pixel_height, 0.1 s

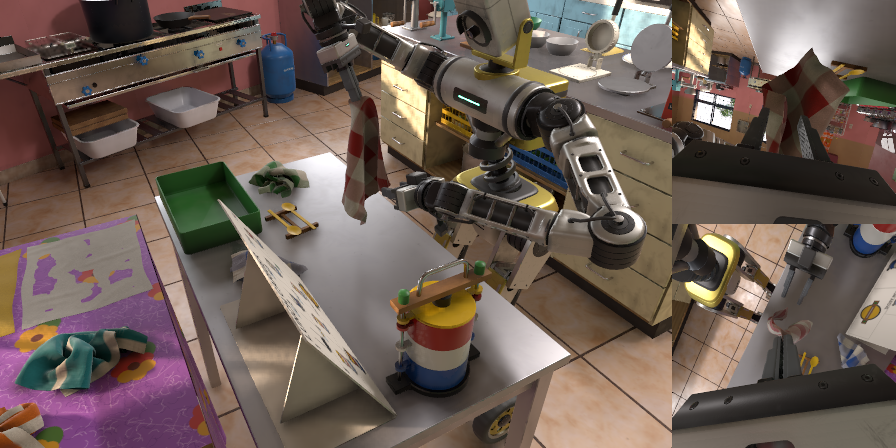R 30 385 1093, 34 93 -14, -39 0 -92, 2. L 118 590 1022, -45 34 82, -88 0 -48, 41. Base. Camera 757, -2 56 83, 100 4 0

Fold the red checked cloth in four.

R355094373500500500499 L394188168
